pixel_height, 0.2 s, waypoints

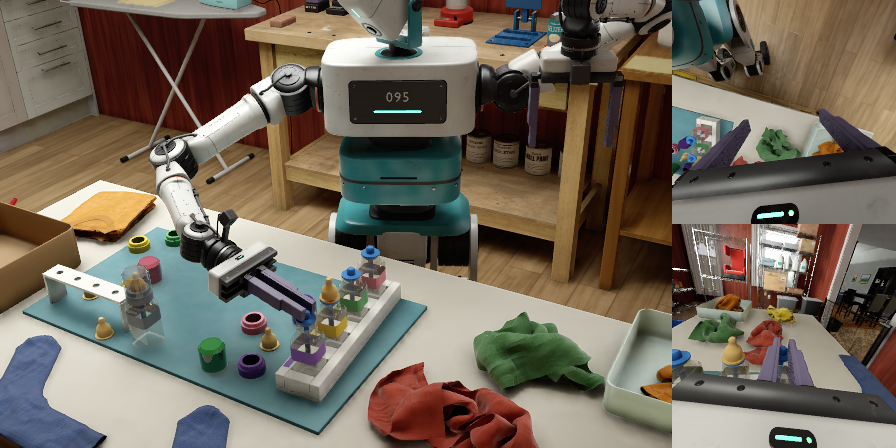R -92 752 1088, 77 19 -61, -62 0 -78, 15. L 416 586 1372, 0 100 0, 99 0 -12, 128. Base. Camera 916, -2 48 88, 100 5 0

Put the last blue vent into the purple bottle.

R303313153500500500496 L569138331 B500500500
